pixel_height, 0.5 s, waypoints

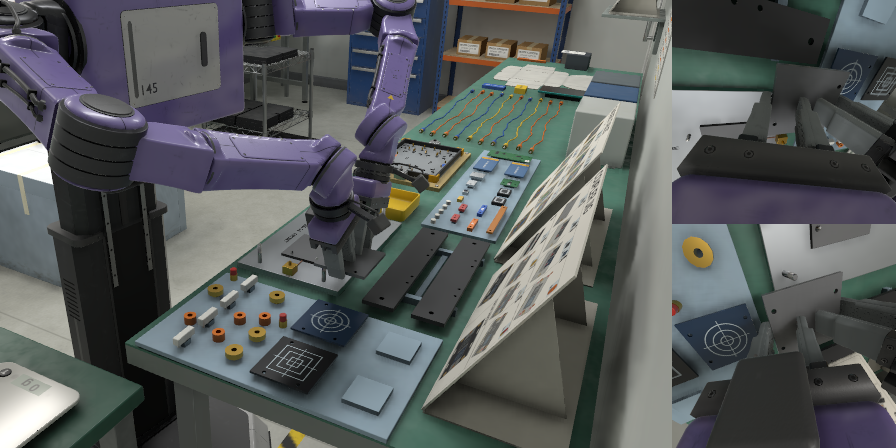R 31 513 907, 15 94 29, 42 -33 85, 32. L 63 512 971, -14 94 -30, -41 -33 -85, 33. Base. Camera 597, 2 44 90, 100 -4 0

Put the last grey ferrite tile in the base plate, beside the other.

R334227086501499500498 L349215086499500501498
